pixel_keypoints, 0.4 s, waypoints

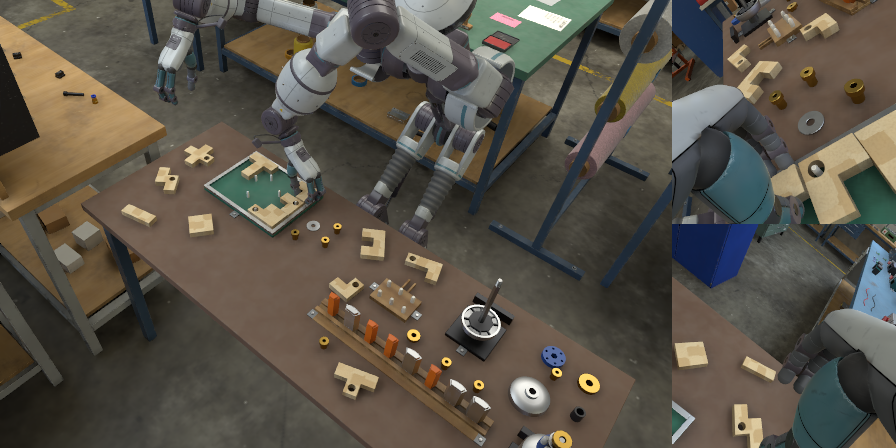R -444 -381 1573, -6 68 74, -50 62 -61, 60, tips 21 18 153, 30 98 155, 6 98 155. L -101 -93 1712, -5 69 72, -77 -48 41, 30, tips 22 -33 153, 29 -83 154, 6 -83 154. Base. Camera 1243, 6 -68 -73

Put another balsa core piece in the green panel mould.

R339245500356291502335312498t500500500i500499500m500500500 L467410500460448502474461499t500501500i500498500m500498500 B500500500
